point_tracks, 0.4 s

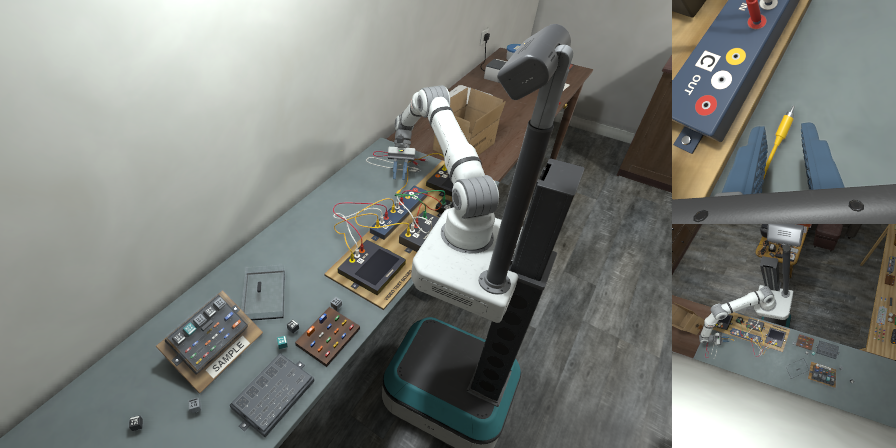R 266 -199 1983, -10 100 2, -98 -10 16, 27. Base. Camera 1279, -4 -73 -68
0: (401.0, 147.3, 1.981)
1: (403.8, 176.2, 1.980)
2: (392.6, 175.3, 1.987)
base: (0.000, 0.000, 0.000)

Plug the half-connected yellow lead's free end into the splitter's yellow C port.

0: (401.2, 150.6, 1.987)
1: (403.9, 179.2, 1.980)
2: (392.7, 178.3, 1.988)
